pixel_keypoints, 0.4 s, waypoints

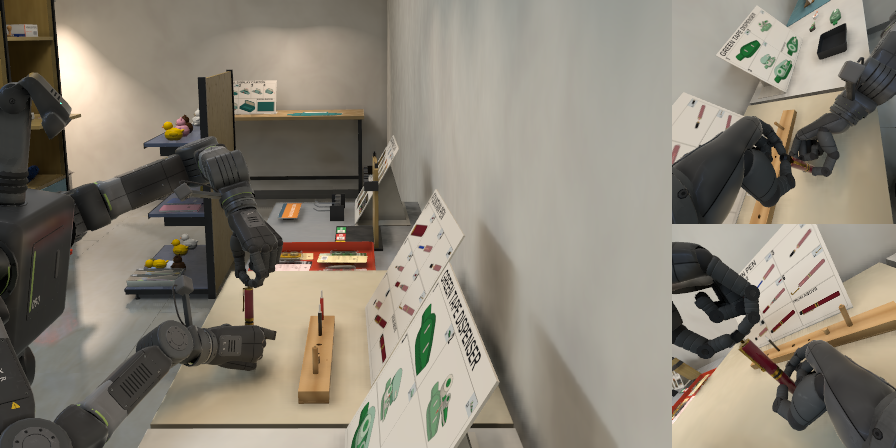R -155 202 1535, 8 8 99, 100 4 -9, 2, tips 18 34 106, 19 58 107, 7 45 63, -10 43 56, -22 41 51. L -153 113 1503, -1 98 21, -60 -17 78, 2, tips 18 -34 106, 18 -58 108, 6 -45 63, -10 -43 56, -22 -42 50. Base. Camera 582, -1 -98 -22

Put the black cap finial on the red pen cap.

R402672501410666500419666501t502520489i504481487m500500500r500499501l501499501 L414499501412595500417598502t500495497i501507497m500500500r500500500l500500500 B500500500
